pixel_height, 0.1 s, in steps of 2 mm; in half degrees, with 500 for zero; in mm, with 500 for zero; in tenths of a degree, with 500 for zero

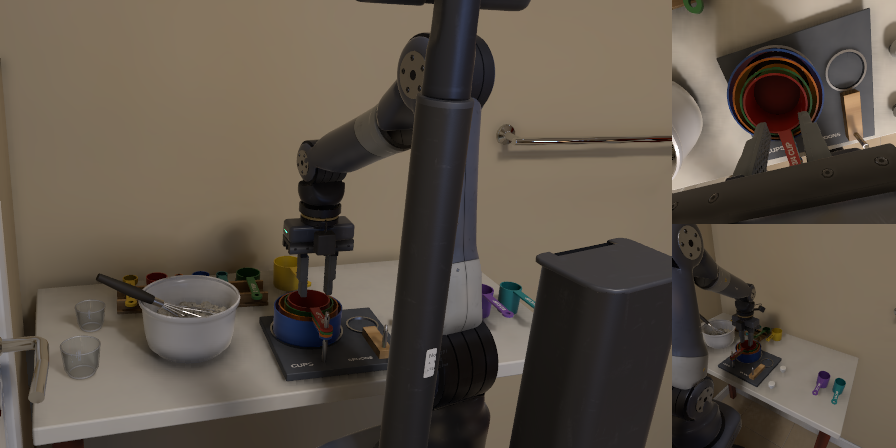R 3 542 1149, 1 100 -2, 95 0 32, 34. Base. Camera 1491, 2 35 94, 100 -7 0

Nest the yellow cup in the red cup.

R308273473501497500500
